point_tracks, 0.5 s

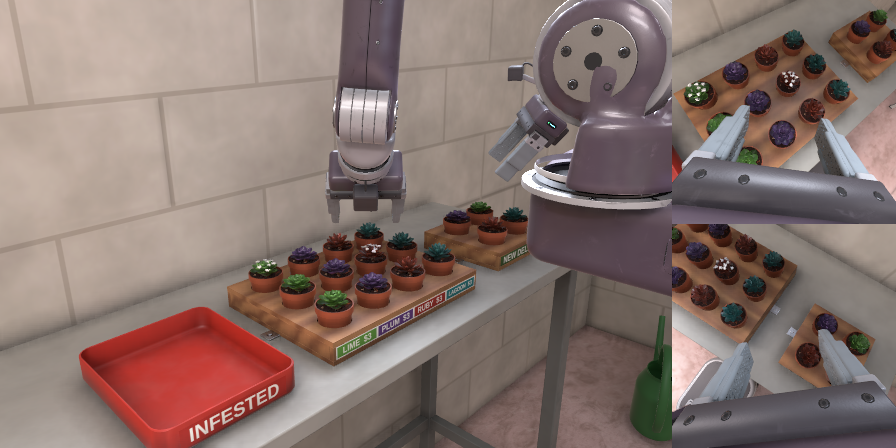R 299 -112 1025, -56 69 45, 10 -49 87, 78. L 44 -19 841, 5 47 88, 100 0 -5, 78. Camera 1297, -2 -95 -32
0: (549.7, 108.8, 0.970)
1: (505.2, 172.1, 0.982)
2: (497.0, 150.8, 1.068)
10: (364.6, 164.2, 0.736)
11: (398.0, 210.0, 0.839)
12: (331.6, 210.1, 0.844)

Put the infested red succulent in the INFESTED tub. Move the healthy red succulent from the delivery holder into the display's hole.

0: (545.8, 137.2, 1.042)
1: (500.3, 193.1, 1.064)
2: (508.3, 179.7, 1.143)
10: (366.7, 167.8, 0.858)
11: (396.3, 214.5, 0.952)
12: (340.3, 214.1, 0.960)
